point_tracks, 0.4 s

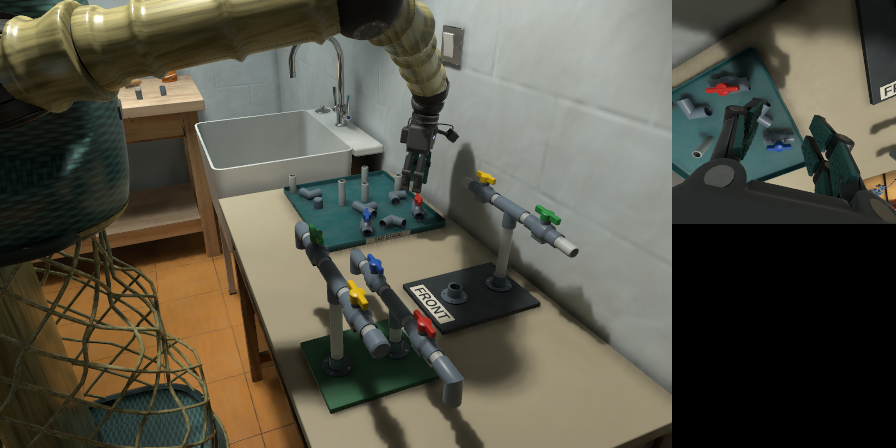R 199 -110 1209, -8 89 45, -36 39 -84, 62. Base. Camera 653, -2 -88 -48
0: (421.3, 133.4, 1.155)
1: (417.1, 174.6, 1.244)
2: (409.8, 184.9, 1.175)
base: (0.000, 0.000, 0.000)

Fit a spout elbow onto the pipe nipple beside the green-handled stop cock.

0: (418.1, 141.4, 1.150)
1: (417.9, 176.2, 1.252)
2: (398.2, 187.6, 1.204)
